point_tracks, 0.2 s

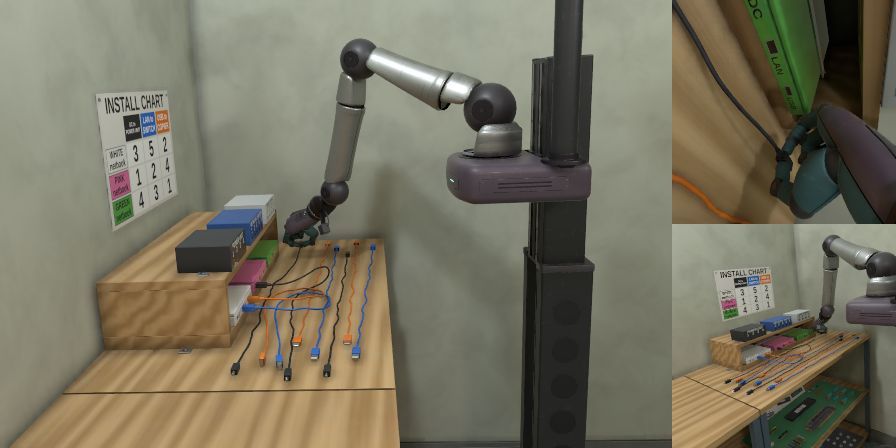R -101 65 1813, 8 67 74, -100 3 7, 1, tips 17 34 106, 18 57 108, 7 44 64, -10 41 57, -22 41 51. Base. Camera 496, -5 -97 -22
0: (295.3, 217.6, 1.724)
1: (304.0, 245.1, 1.812)
2: (296.8, 245.4, 1.814)
3: (0.017, 0.034, 0.106)
4: (0.018, 0.057, 0.108)
5: (0.007, 0.044, 0.064)
6: (-0.010, 0.041, 0.057)
7: (-0.022, 0.041, 0.051)
base: (0.000, 0.000, 0.000)

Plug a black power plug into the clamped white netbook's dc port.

0: (302.2, 213.8, 1.697)
1: (305.9, 242.4, 1.786)
2: (298.9, 242.9, 1.784)
3: (0.018, 0.039, 0.104)
4: (0.019, 0.051, 0.105)
5: (0.007, 0.044, 0.063)
6: (-0.011, 0.042, 0.056)
7: (-0.021, 0.041, 0.051)
